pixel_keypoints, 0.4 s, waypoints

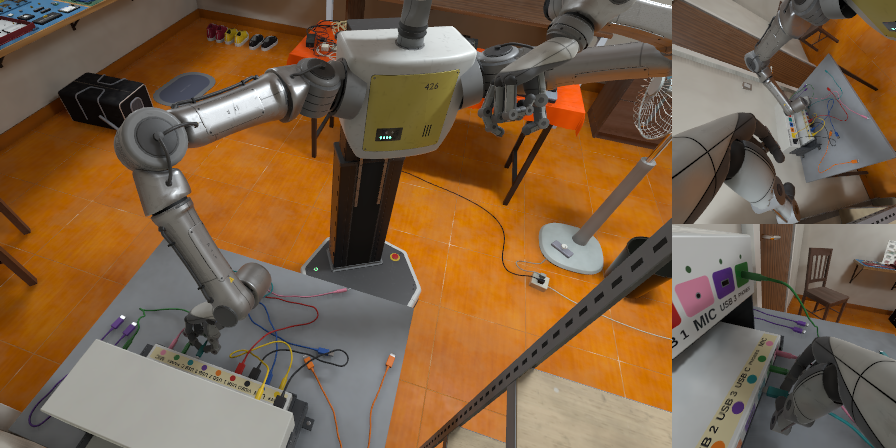R -312 295 878, -12 92 38, -93 -24 29, 0, tips 18 40 122, 19 62 123, 7 49 68, -11 46 60. L 300 -151 629, 5 95 32, 100 -7 5, 17, tips 16 -27 122, 18 -74 123, 7 -47 80, -11 -44 71. Base. Camera 923, 4 -65 -76

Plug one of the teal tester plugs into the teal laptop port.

R366623498370688498363684498t501517493i503484491m500499500r500499500 L682251500686364500662367500t500501500i500501501m500500500r500500500 B500500500
